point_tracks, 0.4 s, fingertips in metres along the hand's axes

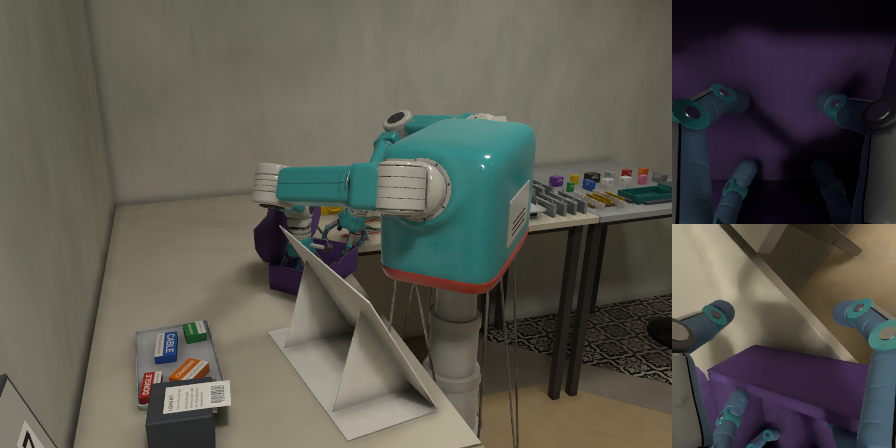R 17 49 1776, -33 68 65, 10 71 -70, 91, tips 0 -53 123, 52 0 123, 0 52 123, -51 0 124. L -96 150 1660, 1 94 35, 27 34 -90, 66, tips 0 39 123, 41 0 123, 0 -40 123, -40 0 123. Base. Camera 1538, -1 -94 -34
0: (355.1, 211.5, 1.698)
1: (338.9, 226.1, 1.815)
2: (342.8, 253.4, 1.738)
3 thumb: (0.000, -0.053, 0.123)
4 index: (0.052, 0.000, 0.123)
5 middle: (0.000, 0.052, 0.123)
6 ring: (-0.051, 0.000, 0.124)
10: (299.4, 236.9, 1.618)
11: (304.1, 283.5, 1.621)
12: (297.3, 270.6, 1.699)
13 thumb: (0.000, 0.039, 0.123)
14 index: (0.041, 0.000, 0.123)
15 middle: (0.000, -0.040, 0.123)
16 ring: (-0.040, 0.000, 0.123)
base: (0.000, 0.000, 0.000)

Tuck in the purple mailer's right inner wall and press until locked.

0: (349.7, 203.1, 1.703)
1: (337.0, 223.5, 1.816)
2: (342.5, 247.4, 1.730)
4 index: (0.053, 0.000, 0.123)
6 ring: (-0.052, 0.000, 0.123)
10: (300.2, 241.8, 1.621)
11: (305.4, 288.3, 1.623)
12: (298.4, 275.2, 1.702)
13 thumb: (0.000, 0.040, 0.123)
14 index: (0.042, 0.000, 0.124)
16 ring: (-0.035, 0.000, 0.123)
